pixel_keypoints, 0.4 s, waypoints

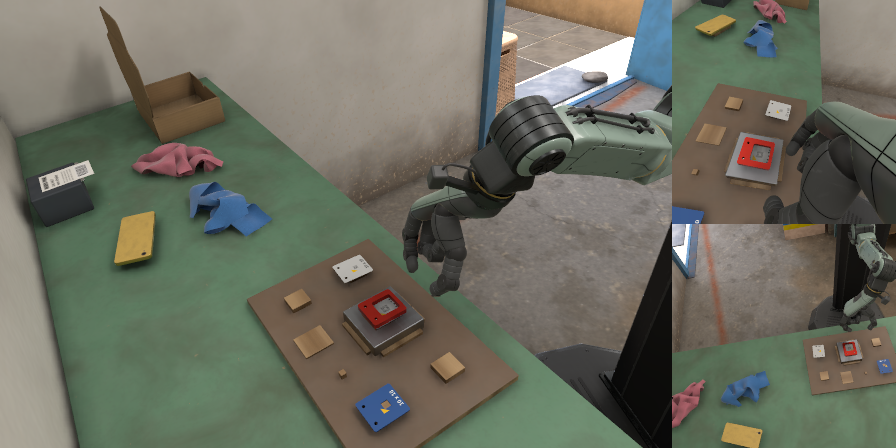R 127 78 739, -15 94 30, -28 -33 90, 39, tips 20 16 139, 20 96 140, 8 52 89, -13 49 79. Camera 657, -11 -77 -62

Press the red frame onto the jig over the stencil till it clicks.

R618451492615585485599563489t500500500i500500500m500500500r500500499
